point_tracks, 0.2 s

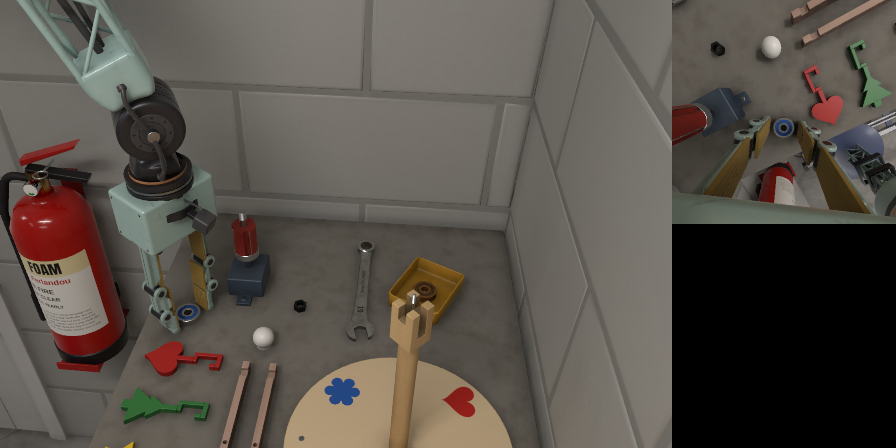R -239 130 1011, 0 78 62, -65 47 -60, 54. Base. Camera 756, 0 -78 -62
0: (173.5, 247.6, 0.936)
1: (203.4, 292.2, 1.033)
2: (166.4, 317.8, 0.989)
base: (0.000, 0.000, 0.000)

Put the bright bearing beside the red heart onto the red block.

0: (173.7, 248.6, 0.938)
1: (203.7, 293.0, 1.034)
2: (166.9, 318.7, 0.990)
